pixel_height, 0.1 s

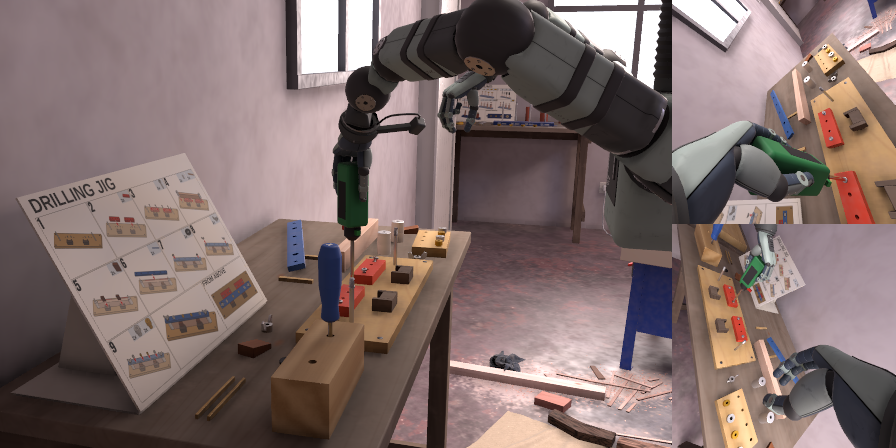R 261 146 1487, 1 100 0, -97 0 -24, 22, tips 13 22 105, 20 57 106, 6 56 106, -8 34 55. L 33 227 1178, -4 100 -2, 23 -1 -97, 35, tips 20 -13 104, 17 -62 106, 4 -60 105, -11 -56 102. Base. Camera 432, 0 23 97, 100 0 0

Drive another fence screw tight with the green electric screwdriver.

R458126286500500500499t500500500i500499500m500500500r500500500 L354196197499500499483t496461485i500525492m500511496r500506498 B500500500
